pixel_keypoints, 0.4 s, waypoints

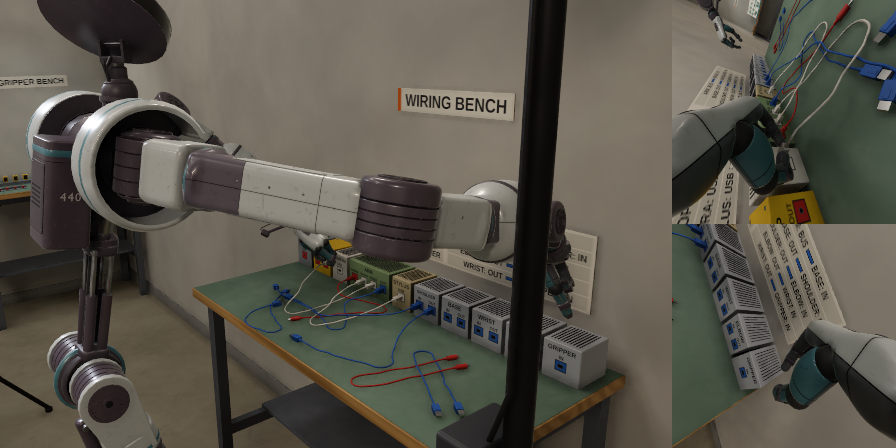R 497 175 1331, 39 91 12, 32 -25 91, 14, tips 22 34 153, 23 82 155, 9 54 93. L -23 127 2020, 47 71 53, -61 -17 77, 2, tips 24 -42 133, 27 -74 135, 9 -56 78. Base. Camera 739, -2 -96 -27

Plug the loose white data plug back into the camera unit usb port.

R707545500727625498727614502t501500500i500500500m500500500 L474518500491555498493557502t501495498i501506497m500500500 B500499500
